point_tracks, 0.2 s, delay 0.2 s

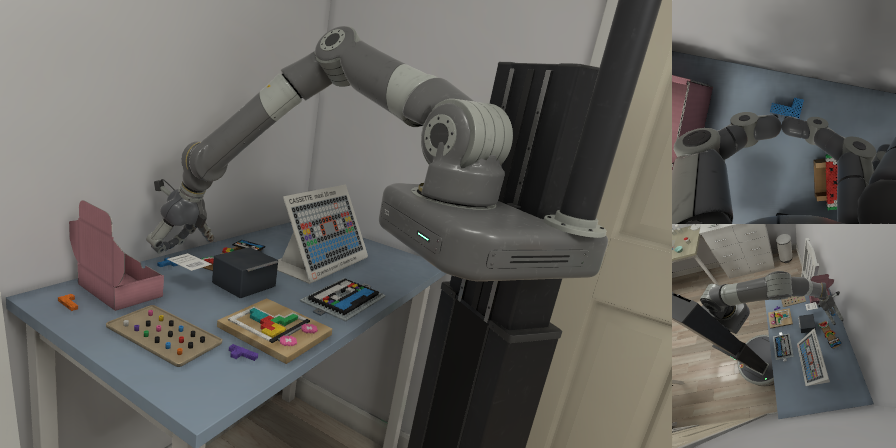R -437 60 1245, -47 74 47, 45 -25 85, 0, tips 0 -15 158, 30 124 157, 0 8 160, -30 124 157. Base. Camera 527, 13 -95 -29
0: (182.0, 211.1, 1.188)
1: (164.2, 247.0, 1.236)
2: (170.0, 244.8, 1.253)
3: (0.000, -0.015, 0.158)
4: (0.030, 0.124, 0.157)
5: (0.000, 0.008, 0.160)
6: (-0.030, 0.124, 0.157)
base: (0.000, 0.000, 0.000)

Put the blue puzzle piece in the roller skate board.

0: (179.5, 214.4, 1.193)
1: (156.8, 251.7, 1.229)
2: (175.5, 245.6, 1.277)
3: (0.000, -0.033, 0.159)
5: (0.000, 0.030, 0.160)
6: (-0.030, 0.125, 0.157)
